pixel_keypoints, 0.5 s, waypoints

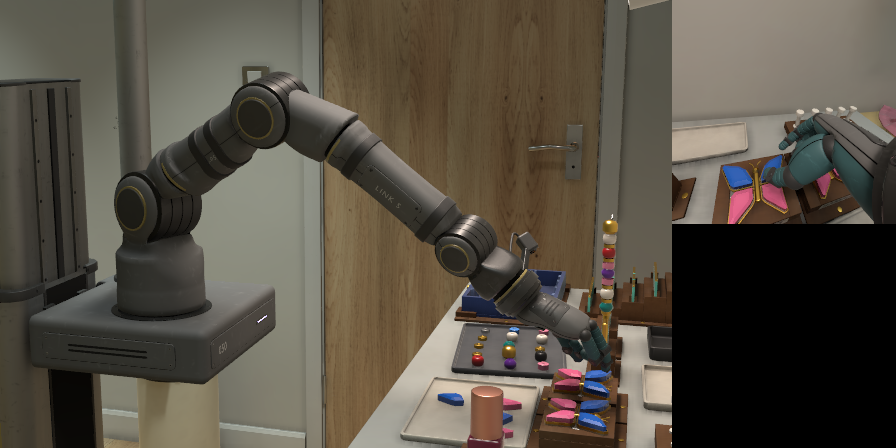R 324 173 1216, 48 73 49, 57 16 -80, 19, tips 13 18 104, 13 61 106, 5 37 62. Base. Camera 466, 0 -98 -18

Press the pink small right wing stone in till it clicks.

R714605495739697493758708498t500505500i500493500m500500500 B500500500
